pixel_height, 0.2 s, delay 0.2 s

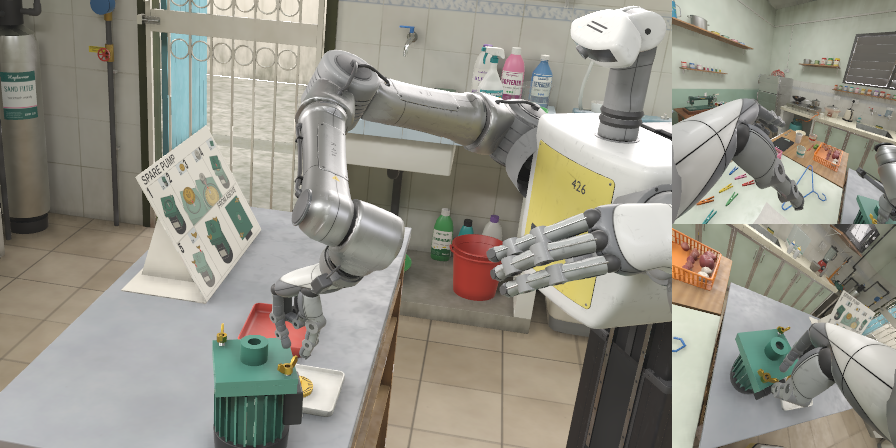R -20 616 1038, 0 100 0, -75 0 66, 10, tips 15 32 134, 17 69 135, 7 47 80, -10 44 72. L 220 328 733, -67 62 40, 69 32 65, 104, tips 9 10 133, 25 -112 135, 7 -113 135, -11 -113 131. Base. Camera 818, 2 38 93, 100 -6 0

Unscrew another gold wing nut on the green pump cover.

R294355181501499500501t501500500i499500500m500500500r500500500 L534263489 B500500500
